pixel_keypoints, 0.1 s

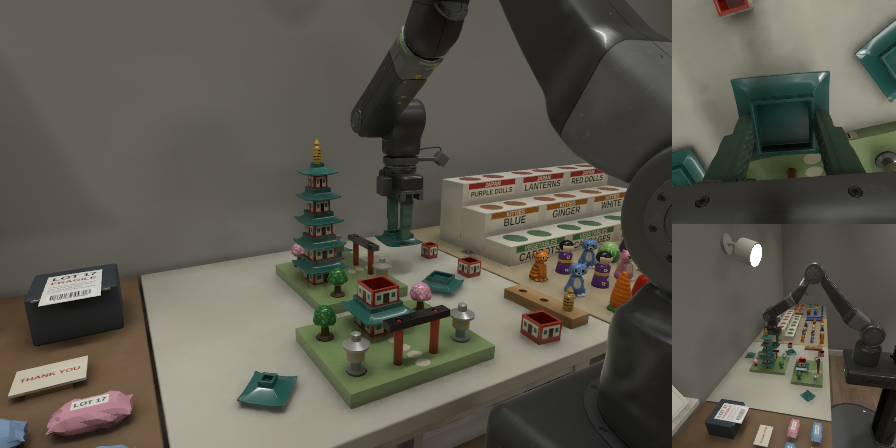R 129 13 894, 1 96 27, 31 25 -92, 46. Base. Camera 333, -2 -96 -26

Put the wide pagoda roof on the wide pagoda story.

R567401439558489440572499443 B500500500
